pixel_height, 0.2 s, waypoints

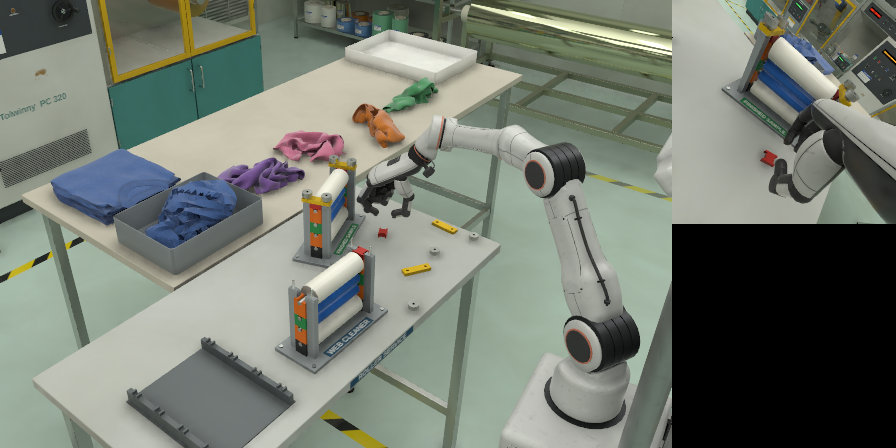R 135 1043 1647, 0 100 0, -97 0 24, 17, tips 25 39 154, 25 94 157, 9 62 106, -14 57 94, -30 56 84. Base. Camera 1103, 0 54 84, 100 0 0

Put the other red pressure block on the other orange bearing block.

R385215056501495501499t500500500i500500500m500500499r500500499l501500500 B500500500
